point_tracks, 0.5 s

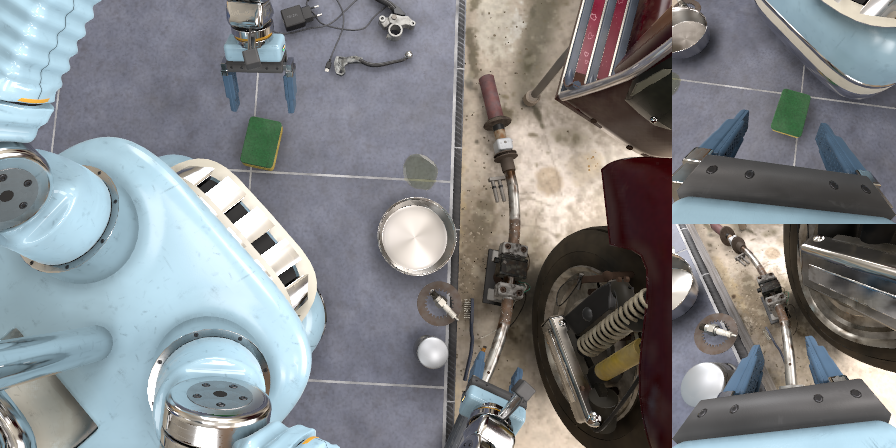R 289 259 1003, 33 -42 85, 91 39 -16, 59. L -132 -220 1019, 3 72 69, -99 -5 10, 94. Camera 1101, 0 -11 -99
0: (490.3, 415.9, 0.902)
1: (475.9, 358.7, 1.009)
2: (518.1, 377.8, 0.997)
10: (253.3, 39.4, 0.936)
11: (231.5, 101.1, 1.025)
12: (293.1, 102.9, 1.014)

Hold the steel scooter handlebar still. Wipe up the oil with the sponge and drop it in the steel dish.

0: (496.7, 401.6, 0.928)
1: (475.6, 352.6, 1.042)
2: (516.5, 369.4, 1.033)
10: (262.2, 54.0, 0.945)
11: (230.9, 104.1, 1.038)
12: (291.2, 116.4, 1.036)
